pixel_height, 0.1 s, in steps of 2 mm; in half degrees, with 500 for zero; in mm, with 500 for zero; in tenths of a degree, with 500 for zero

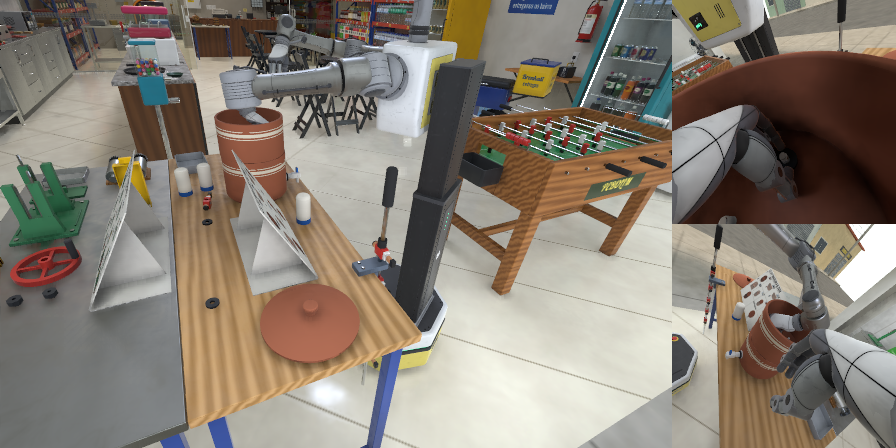R -229 292 1573, 0 100 0, -30 0 -95, 36, tips 14 25 134, 25 77 136, 6 77 136, -11 43 71. L -266 489 1251, -7 97 -25, -100 -6 2, 16, tips 16 -27 122, 18 -72 123, 7 -47 75, -11 -44 66. Base. Camera 1481, 2 54 84, 100 -4 0

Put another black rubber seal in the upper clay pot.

R280081595500500500501t500500500i500500499m500500500r500500500 L262151496500500500501t500501500i500499500m500500501r500500500 B500500500
